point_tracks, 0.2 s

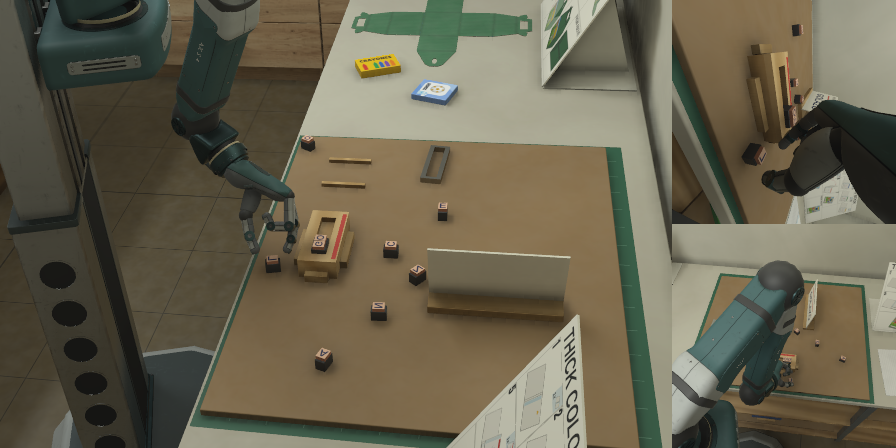R -103 33 1477, 3 100 -6, 100 -3 -5, 21, tips 15 22 124, 15 73 126, 7 43 74. Base. Camera 960, -6 -80 -59
0: (268.1, 168.9, 1.485)
1: (257.3, 244.4, 1.478)
2: (283.0, 243.5, 1.476)
3: (0.015, 0.022, 0.124)
4: (0.015, 0.073, 0.126)
5: (0.007, 0.043, 0.074)
base: (0.000, 0.000, 0.000)

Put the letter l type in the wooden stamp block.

0: (268.3, 170.5, 1.485)
1: (257.1, 246.0, 1.482)
2: (283.2, 245.3, 1.480)
3: (0.015, 0.021, 0.124)
